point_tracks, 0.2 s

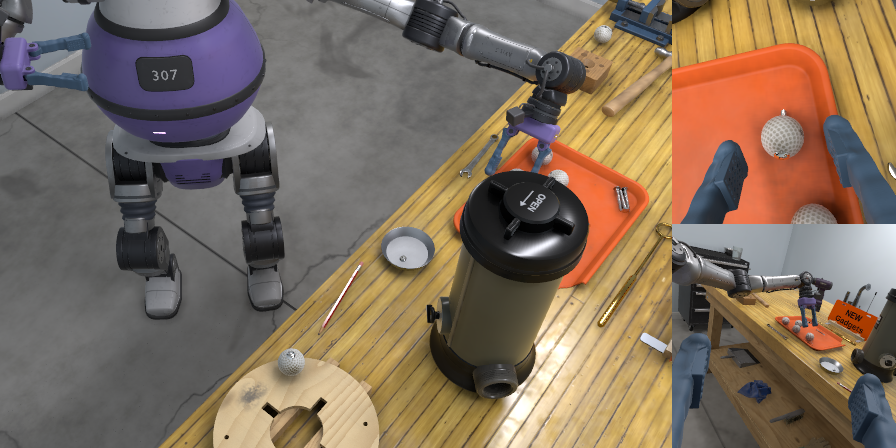R -429 -274 1208, 98 -8 19, 18 75 -64, 100. L 329 -90 1364, -37 87 32, -79 -48 38, 58. Camera 1059, 2 -65 -76
0: (4.8, 62.9, 1.186)
1: (82.3, 39.6, 1.247)
2: (78.9, 82.7, 1.170)
10: (537.1, 117.6, 1.325)
11: (490.0, 166.3, 1.378)
12: (526.3, 184.9, 1.349)

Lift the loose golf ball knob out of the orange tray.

0: (4.8, 62.8, 1.186)
1: (82.3, 39.5, 1.247)
2: (78.9, 82.6, 1.170)
10: (535.6, 124.2, 1.332)
11: (489.8, 172.9, 1.385)
12: (524.0, 190.5, 1.357)
